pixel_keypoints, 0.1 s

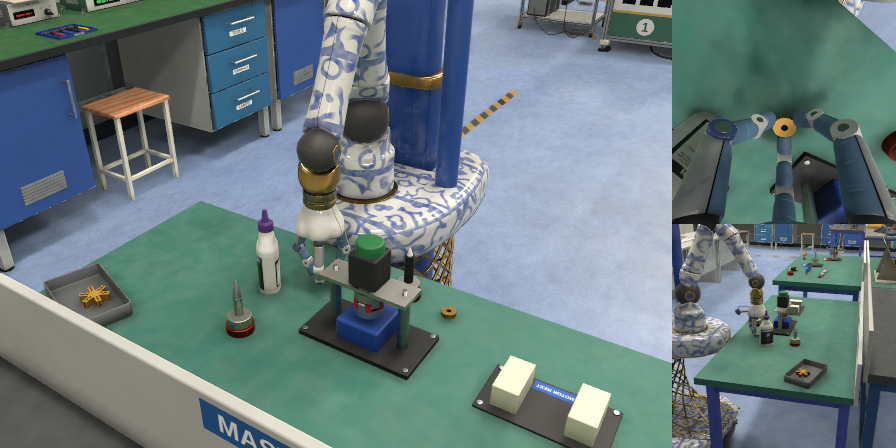R -28 91 1220, 0 86 51, 83 28 -48, 22, tips 0 -19 146, 17 10 146, -15 9 146. Base. Camera 715, -1 -86 -50

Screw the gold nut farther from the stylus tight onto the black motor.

R484473478479554477491561482t500506498i493496497m507495497 B500500500
